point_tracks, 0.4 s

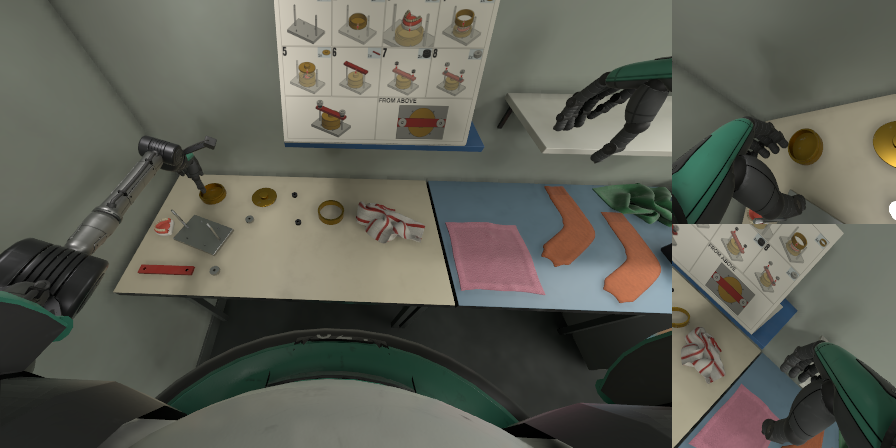R 394 -139 385, -1 56 83, -14 -82 56, 65, tips 15 7 124, 21 86 126, 4 86 125, -13 87 122, -28 89 109. L -427 -137 757, 0 56 83, 46 73 -50, 64, tips 15 -7 125, 22 -86 126, 4 -86 125, -13 -87 122, -28 -89 109. Base. Head 2 55. Camera 1498, 0 -57 -82
0: (666.9, 49.6, 0.286)
1: (600.9, 153.9, 0.362)
2: (563.2, 121.1, 0.409)
3: (0.015, 0.007, 0.124)
4: (0.021, 0.086, 0.126)
5: (0.004, 0.086, 0.125)
6: (-0.013, 0.087, 0.122)
7: (-0.028, 0.089, 0.109)
10: (178.8, 148.3, 0.658)
11: (201.9, 188.3, 0.736)
12: (197.1, 171.3, 0.778)
13: (0.015, -0.007, 0.125)
14: (0.022, -0.086, 0.126)
15: (0.004, -0.086, 0.125)
16: (-0.013, -0.087, 0.122)
17: (-0.028, -0.089, 0.109)
base: (0.000, 0.000, 0.000)
head: (0.038, 0.967)

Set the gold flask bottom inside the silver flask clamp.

0: (667.2, 49.8, 0.286)
1: (601.0, 154.0, 0.361)
2: (563.4, 121.3, 0.409)
3: (0.015, 0.006, 0.124)
7: (-0.028, 0.089, 0.110)
10: (178.7, 148.2, 0.657)
11: (201.9, 188.2, 0.735)
12: (197.0, 171.2, 0.777)
16: (-0.013, -0.086, 0.122)
17: (-0.027, -0.088, 0.109)
base: (0.030, 0.018, 0.001)
